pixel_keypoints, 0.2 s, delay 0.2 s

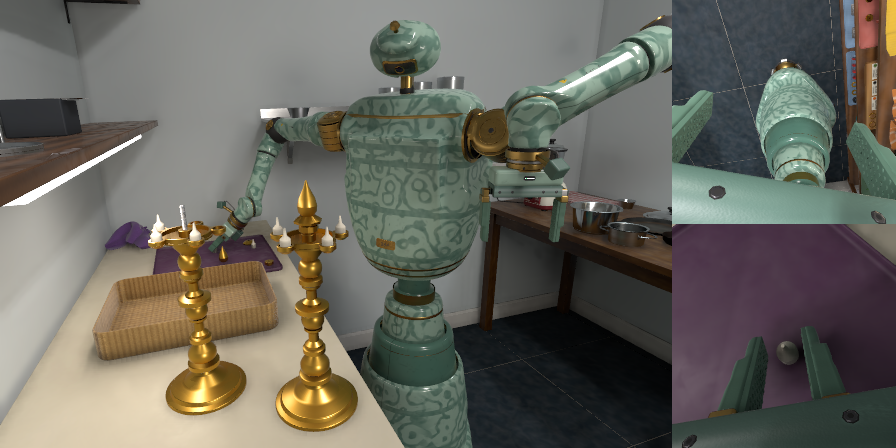R -444 81 1511, -68 68 28, 11 -29 95, 29. L 330 18 747, 3 96 29, -99 0 12, 110. Base. Camera 523, -3 -96 -28

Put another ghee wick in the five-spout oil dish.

R398498500377534504380529497 L687415500 B500500500
